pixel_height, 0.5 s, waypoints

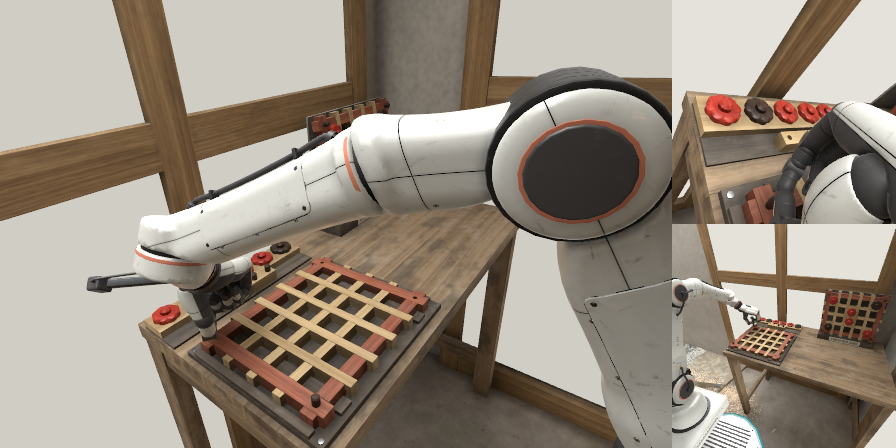R -249 465 552, -3 100 7, -11 -7 99, 0, tips 24 57 153, 28 72 155, 9 61 102, -14 57 91, -30 56 82. Base. Camera 524, -2 44 90, 100 6 0

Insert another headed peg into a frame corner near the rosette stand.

R216336035499500499500t503518491i503483491m500500492r500501492l500502494 B500500500
